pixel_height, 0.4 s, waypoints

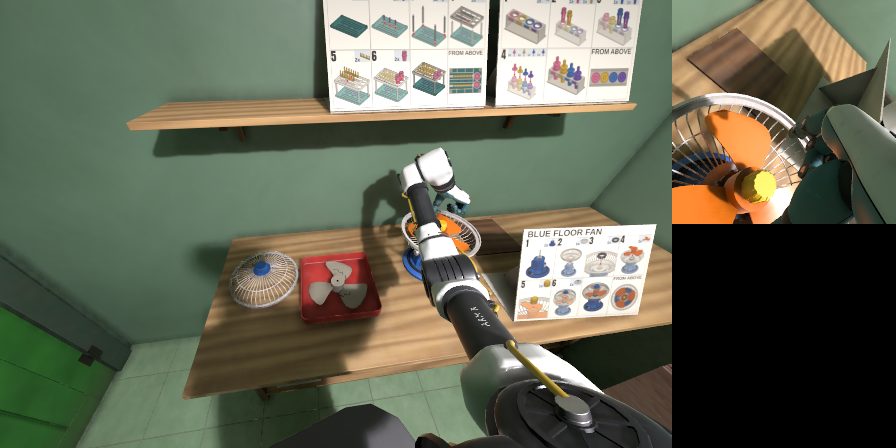R 363 453 600, 0 100 0, 98 0 21, 72, tips 15 -12 123, 15 106 124, 6 44 74, -10 40 66, -22 39 60. Base. Camera 704, 0 63 77, 100 0 0

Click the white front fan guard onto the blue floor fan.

R439210263501492501474t500518502i500479502m500500500r500500500l500500500 B500500500
